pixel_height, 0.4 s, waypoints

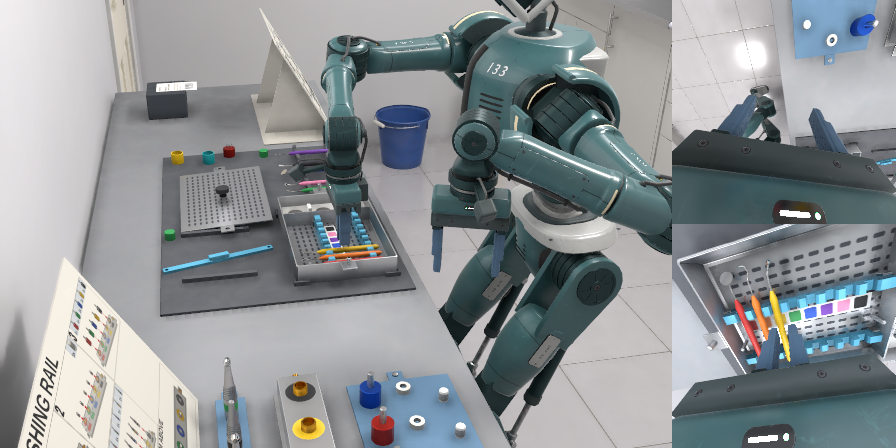R 9 731 1364, 1 100 -1, -18 1 98, 14. L 191 613 1049, 0 100 0, -98 0 17, 75. Base. Camera 785, 0 46 89, 100 1 0

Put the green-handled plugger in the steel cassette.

R337203087501500500503 L465263173 B500500500
